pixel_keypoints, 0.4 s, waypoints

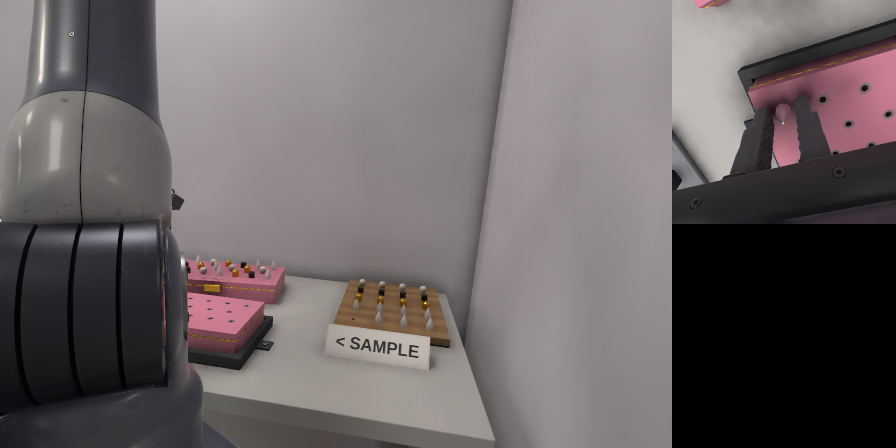R -350 104 657, -7 98 20, 98 10 -15, 21. Base. Camera 1174, 6 -98 -19

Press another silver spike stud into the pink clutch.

R321453496312552496334557496 B500500500
